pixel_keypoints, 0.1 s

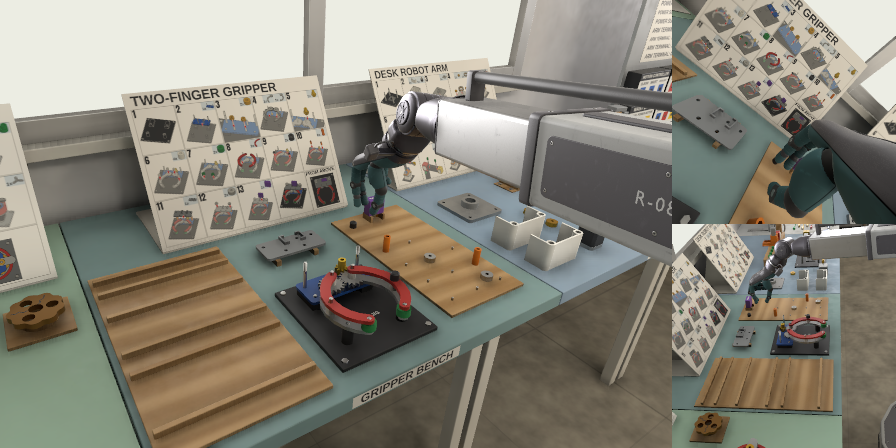R 59 -38 963, -4 88 48, -52 -43 74, 25, tips 15 27 122, 24 67 123, 6 67 122, -8 32 78, -19 33 70. Base. Camera 510, 5 -88 -48

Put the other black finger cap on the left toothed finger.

R530377531534471531515458528t500500500i500500500m500500500l500500499 B500500500
